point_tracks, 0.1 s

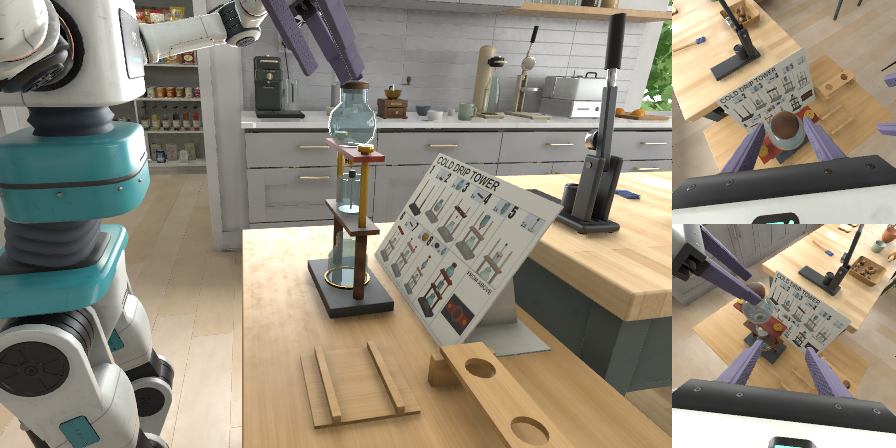R -8 -223 584, 40 59 70, 72 26 -64, 80. L 26 -270 756, 50 85 15, -27 32 -91, 71. Base. Camera 448, 3 -94 -35
0: (288.0, -21.7, 0.501)
1: (305.3, 63.5, 0.617)
2: (356.1, 64.8, 0.552)
10: (315.5, 12.9, 0.738)
11: (343.0, 74.1, 0.715)
12: (354.8, 74.3, 0.798)
base: (0.000, 0.000, 0.000)

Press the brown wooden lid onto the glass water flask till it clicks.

0: (290.6, -27.9, 0.468)
1: (315.4, 63.5, 0.581)
2: (364.6, 64.7, 0.510)
10: (300.9, 4.0, 0.755)
11: (327.2, 63.4, 0.729)
12: (341.1, 64.6, 0.817)
